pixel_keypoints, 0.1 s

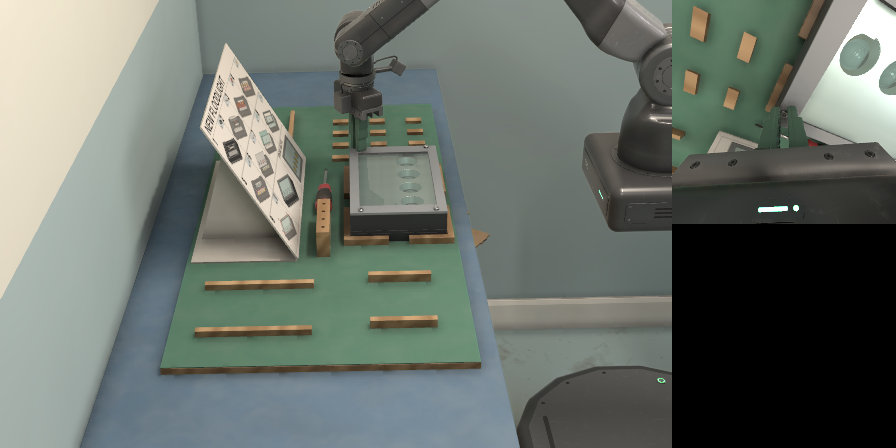R 45 -159 2025, 3 87 49, 50 41 -77, 8. Base. Camera 932, -3 -87 -49

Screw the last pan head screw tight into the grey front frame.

R520293500521375499522380501
